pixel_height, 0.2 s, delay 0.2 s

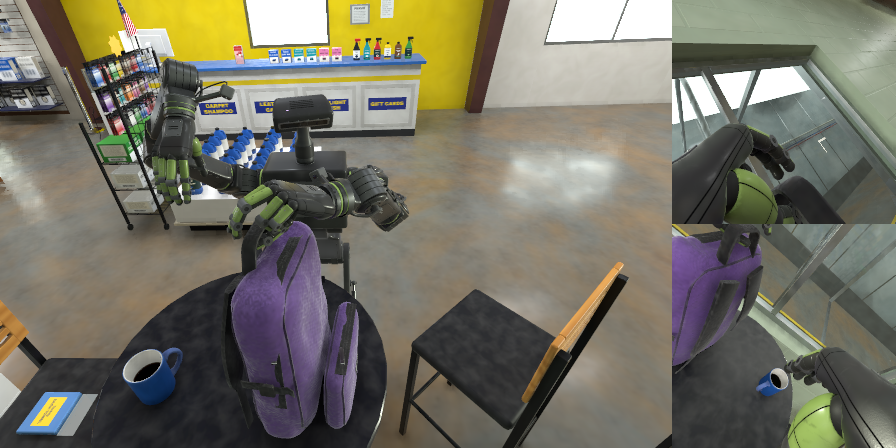R -321 348 650, 0 100 0, -3 0 -100, 96, tips 15 -12 123, 21 106 124, 4 106 125, -13 107 122, -28 104 102. L -147 312 411, -70 49 -52, 39 87 29, 30, tips 15 -24 124, 24 -70 126, 6 -69 125, -10 -40 66, -21 -39 60. Camera 744, -2 58 81, 100 4 0

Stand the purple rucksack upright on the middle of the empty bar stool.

R193183397500500500500 L233244426500500500480t500492499i500509499m500507499r500500499l501500500
